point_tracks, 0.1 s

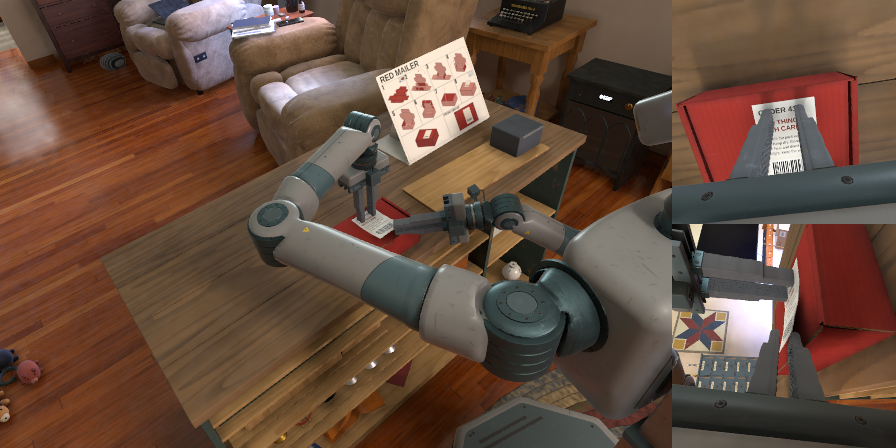R 160 8 1127, -95 14 26, 28 73 63, 12. L 81 -27 1185, 9 73 68, 78 -48 41, 27. Base. Camera 863, -10 -74 -66
0: (446.3, 219.3, 1.095)
1: (396.8, 221.5, 1.117)
2: (399.2, 230.5, 1.137)
10: (363.3, 177.0, 1.103)
11: (371.8, 208.7, 1.195)
12: (358.6, 217.0, 1.176)
base: (0.000, 0.000, 0.000)

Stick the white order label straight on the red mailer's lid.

0: (462.5, 207.4, 1.104)
1: (413.3, 213.3, 1.118)
2: (416.3, 223.8, 1.142)
10: (363.4, 178.2, 1.106)
11: (372.0, 209.9, 1.197)
12: (358.8, 218.1, 1.178)
